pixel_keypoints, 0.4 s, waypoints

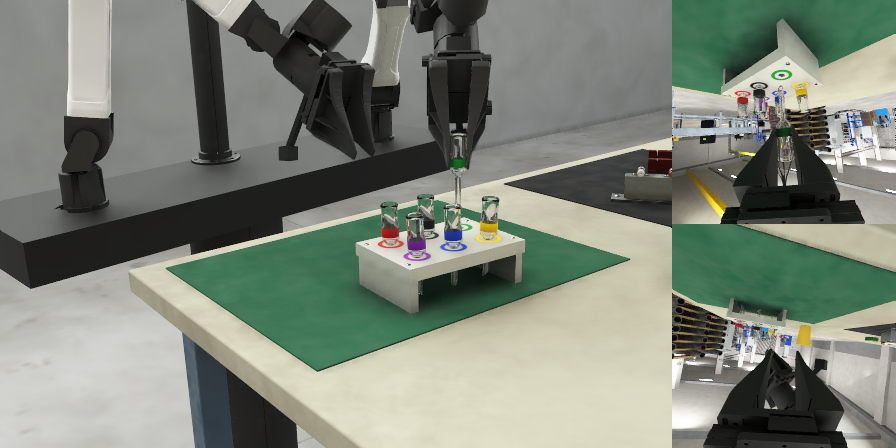R 33 -103 1136, 60 59 -54, 75 -18 64, 32. L 145 -77 966, -7 77 -63, 99 0 -10, 19. Camera 359, -5 -95 -30

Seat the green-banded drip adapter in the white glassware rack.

L617310500636410499607410499
